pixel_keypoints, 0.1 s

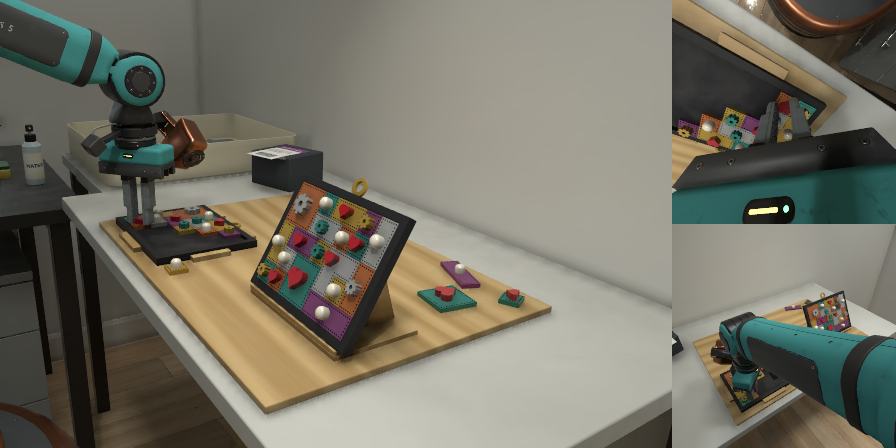R -325 -13 1009, -4 95 32, -97 -11 22, 17. Camera 354, 3 -95 -32

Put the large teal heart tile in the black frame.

R300361494
